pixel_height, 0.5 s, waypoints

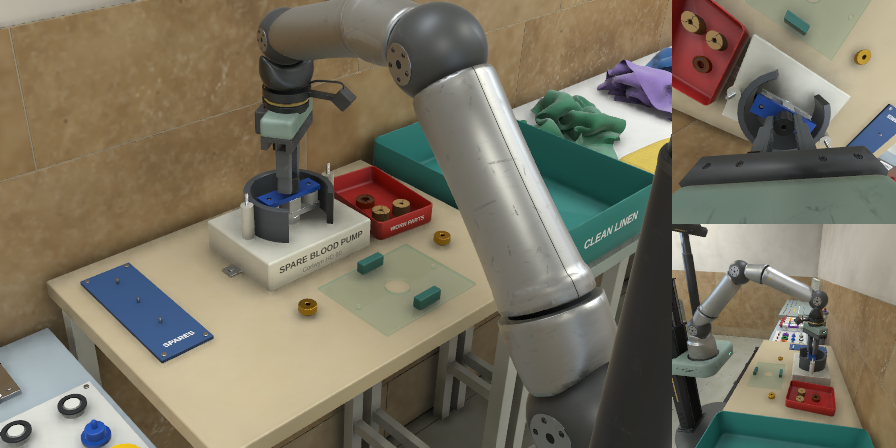R -64 590 1105, 0 100 0, -24 0 -97, 27. Camera 710, 1 52 86, 100 -1 0

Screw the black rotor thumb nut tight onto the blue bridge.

R288179120500522500474
